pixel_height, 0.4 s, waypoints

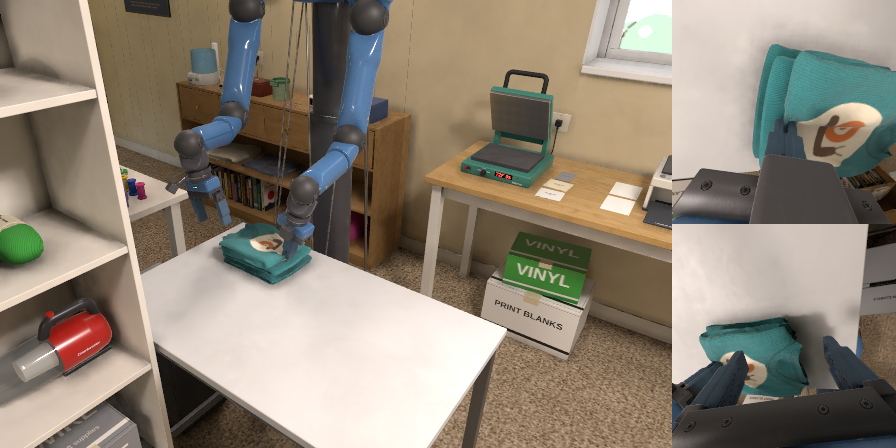R -336 682 1300, 22 98 -5, -79 20 58, 93. L -122 765 1254, -22 96 17, -78 -28 56, 4. Base. Camera 823, 1 47 88, 100 -2 0

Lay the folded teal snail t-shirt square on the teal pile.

R213218142 L288252060499500499496 B500500500
